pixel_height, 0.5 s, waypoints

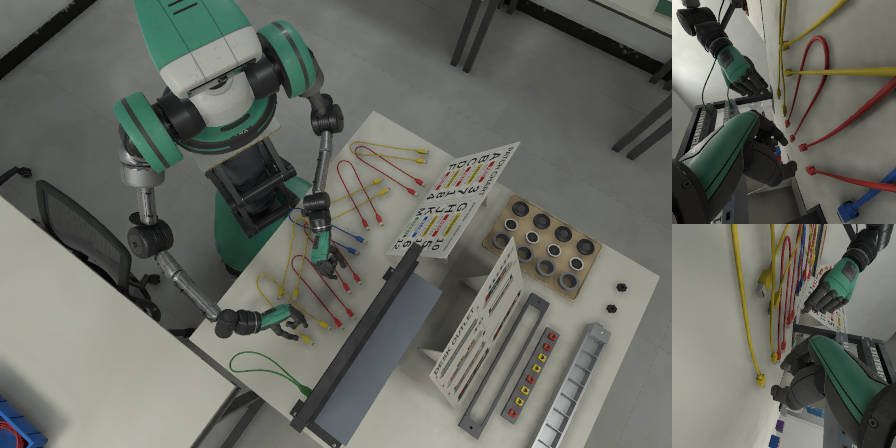R -110 1264 155, 66 59 -47, 58 0 81, 16, tips 15 25 124, 15 69 126, 6 44 74, -10 40 66, -21 39 59. L 2 1260 333, 66 58 -48, 58 1 81, 15, tips 16 -25 124, 16 -68 125, 6 -43 74, -10 -40 66, -22 -39 60. Base. Camera 1310, 0 93 36, 100 0 0

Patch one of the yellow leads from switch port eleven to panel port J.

R303336015500502500500t500499500i500500500m500500500r500500500l500500500 L337270050500500500501t500499500i500500500m500500500l500500500 B500500500
